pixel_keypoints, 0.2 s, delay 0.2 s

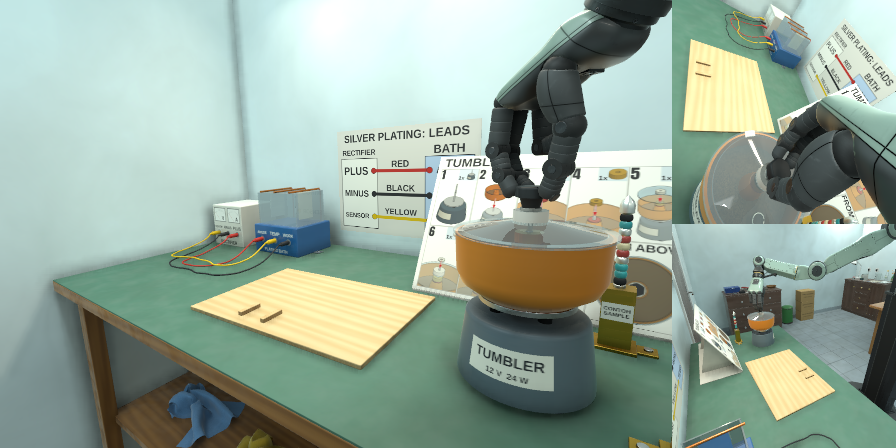R 219 -46 400, 4 98 18, -28 -16 95, 23, tips 19 36 149, 31 78 150, 8 77 150, -13 49 75. Camera 272, -4 -98 -18

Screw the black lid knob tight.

R700266502699438519689435485t502514497i499495499m499493498r500501496
